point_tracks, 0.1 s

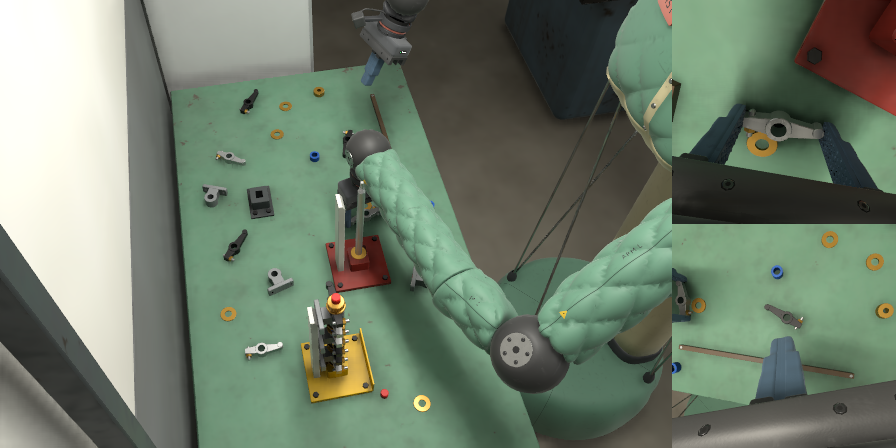R 70 -319 1497, -36 70 61, -52 -70 49, 0. L 62 -20 1491, 0 57 82, -91 34 -24, 73. Base. Camera 1981, 0 -58 -82
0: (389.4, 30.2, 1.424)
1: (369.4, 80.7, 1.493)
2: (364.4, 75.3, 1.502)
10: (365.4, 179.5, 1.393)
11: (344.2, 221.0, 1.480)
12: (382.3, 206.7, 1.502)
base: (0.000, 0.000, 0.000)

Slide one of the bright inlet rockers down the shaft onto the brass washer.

10: (365.3, 179.6, 1.393)
11: (346.2, 220.4, 1.481)
12: (380.2, 207.5, 1.501)
